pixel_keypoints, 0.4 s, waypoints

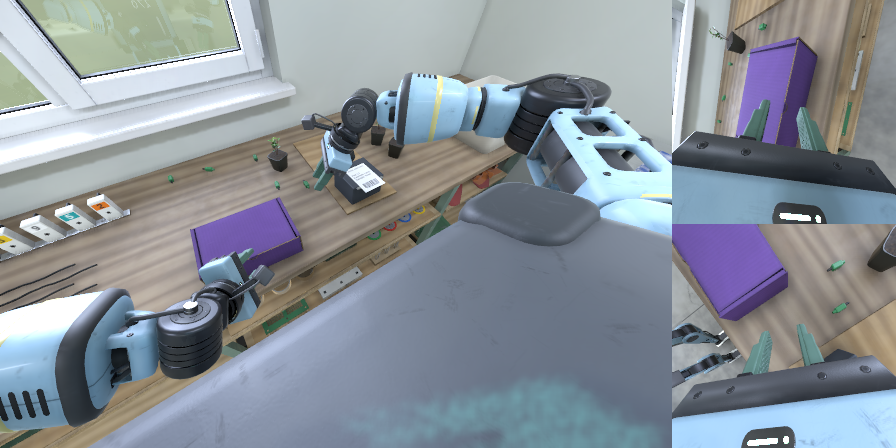R -47 -118 599, -47 54 70, -14 -83 54, 36. L -182 85 486, 1 -27 96, 32 91 25, 39. Base. Head -32 53. Camera 560, 0 -60 -80

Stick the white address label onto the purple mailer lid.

R544388466523441524516412491 L389606501422574501410539500 B500500500
